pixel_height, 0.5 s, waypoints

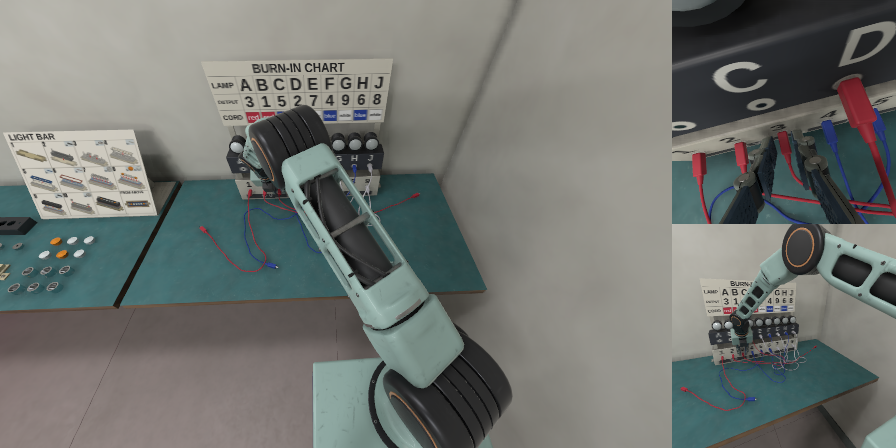R -214 636 702, -2 87 50, 100 -1 5, 22. Camera 708, 0 77 64, 100 0 0

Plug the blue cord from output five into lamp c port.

R277188078500500500508
